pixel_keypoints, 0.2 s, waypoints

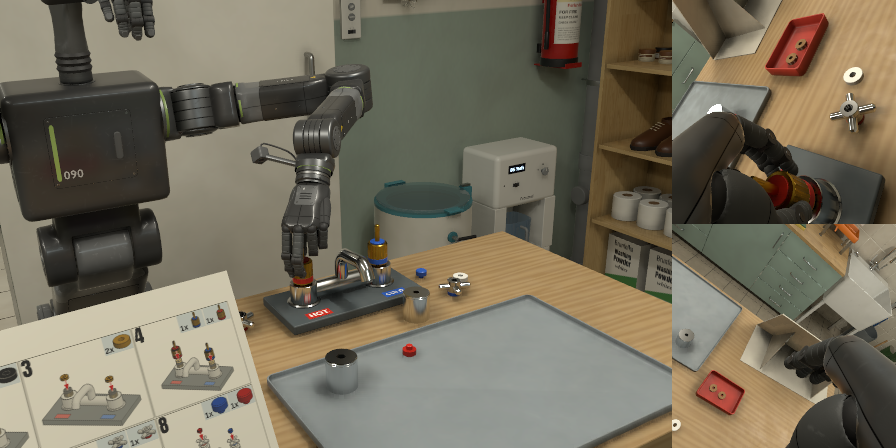R -281 -276 965, 3 94 34, 46 28 -84, 96, tips 15 -12 123, 21 106 124, 4 106 125, -13 107 122, -28 104 102. L -62 70 1173, 3 94 34, 19 -34 92, 24, tips 20 -28 124, 23 -66 125, 5 -69 125, -10 -43 56, -22 -41 51. Camera 1402, -4 -94 -34

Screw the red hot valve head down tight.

R288104500 L461459500466554494462564506t488475490i499512496m501513495r500501500l500500500
